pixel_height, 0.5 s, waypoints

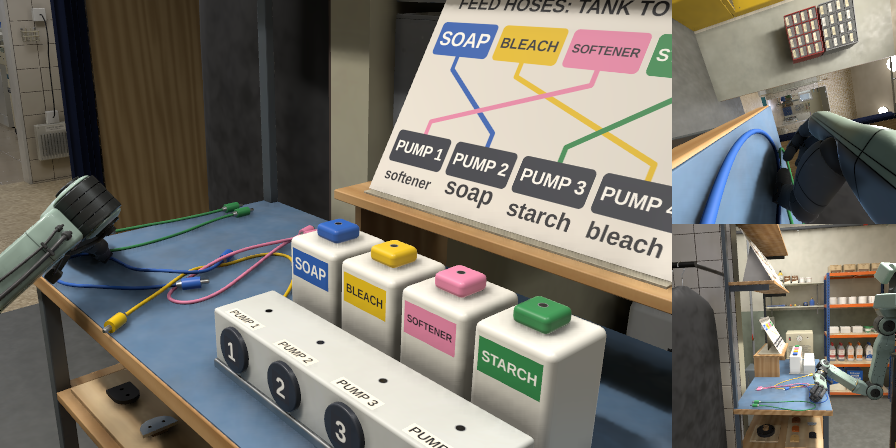R -417 434 1134, 15 73 67, -80 -31 51, 5, tips 22 40 128, 24 74 130, 8 53 87, -13 49 79. Base. Camera 443, 0 32 95, 100 0 0

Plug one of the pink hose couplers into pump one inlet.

R093215069492514506504t501497501i500500500m500500502r500500501
